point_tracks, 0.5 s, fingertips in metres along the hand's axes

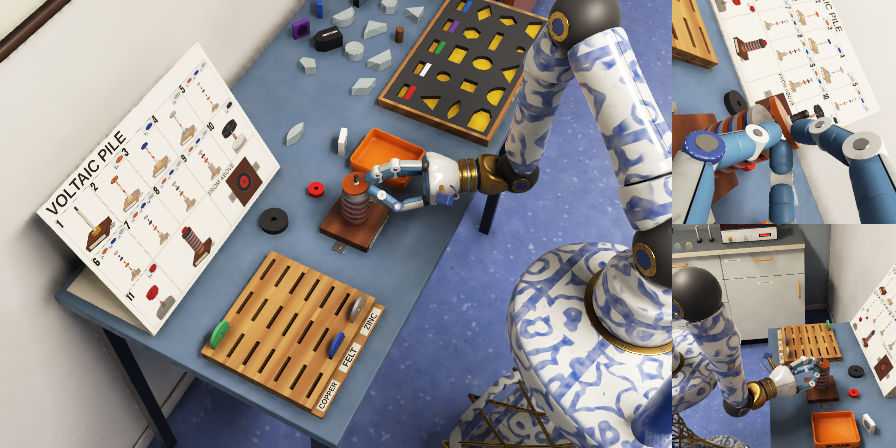R 65 -72 1340, -100 7 5, -7 -100 5, 6, tips 0 -11 146, 12 8 147, -8 2 145. Base. Camera 1171, 0 -57 -82
0: (440.7, 176.6, 1.334)
1: (372.5, 189.3, 1.340)
2: (371.4, 174.3, 1.341)
3 thumb: (0.000, -0.011, 0.146)
4 index: (0.012, 0.008, 0.147)
5 middle: (-0.008, 0.002, 0.145)
base: (0.000, 0.000, 0.000)

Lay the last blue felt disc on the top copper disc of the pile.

0: (436.7, 177.0, 1.277)
1: (369.3, 198.8, 1.310)
2: (366.9, 180.6, 1.314)
3 thumb: (0.000, -0.014, 0.146)
4 index: (0.013, 0.008, 0.146)
5 middle: (-0.013, 0.006, 0.145)
